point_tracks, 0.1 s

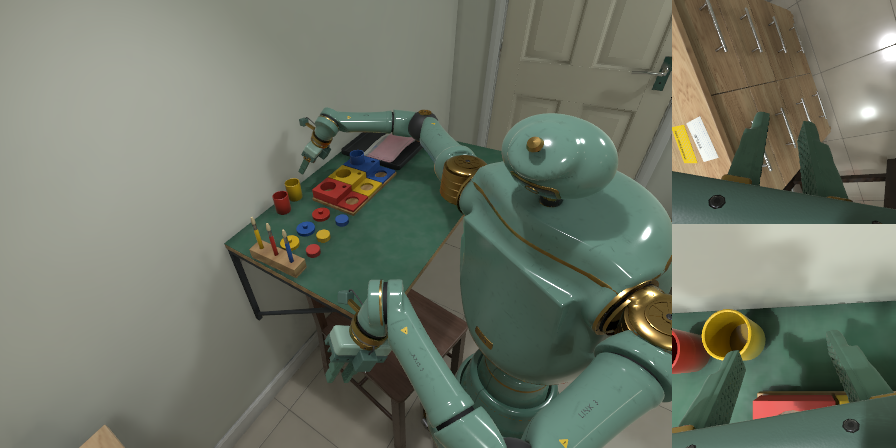R -100 -210 1375, -38 52 76, 46 -61 65, 68. L 6 295 758, -38 78 50, 89 16 43, 25. Base. Camera 1782, -12 -75 -65
0: (318.6, 140.6, 1.284)
1: (300.4, 170.2, 1.347)
2: (312.9, 157.4, 1.404)
10: (363.7, 335.1, 0.698)
11: (348.1, 374.1, 0.768)
12: (327.5, 374.3, 0.748)
base: (0.000, 0.000, 0.000)

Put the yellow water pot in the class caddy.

0: (309.3, 146.4, 1.277)
1: (291.5, 175.3, 1.341)
2: (303.7, 162.9, 1.395)
10: (363.7, 335.3, 0.698)
11: (348.1, 374.3, 0.767)
12: (327.5, 374.5, 0.748)
